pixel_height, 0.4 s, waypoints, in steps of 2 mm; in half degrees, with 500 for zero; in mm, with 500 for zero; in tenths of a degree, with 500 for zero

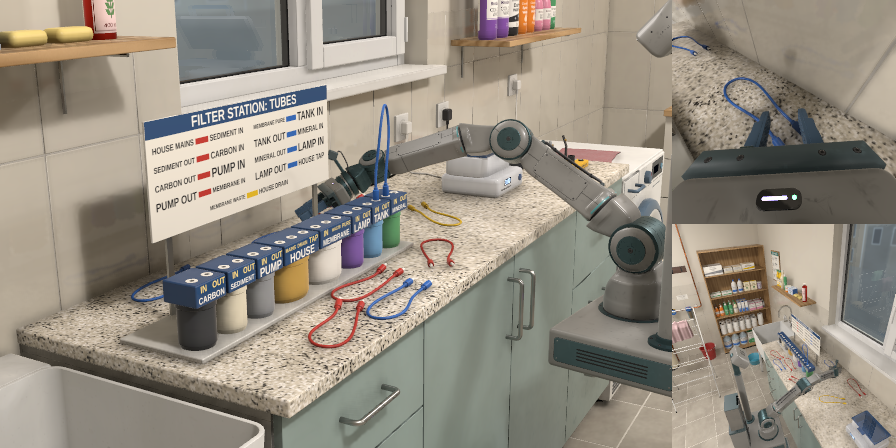R -97 580 2231, -84 49 -21, -25 -1 97, 40. Base. Camera 1523, -1 26 96, 100 2 0

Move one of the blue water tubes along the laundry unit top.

R287223461500500500488 B500500500
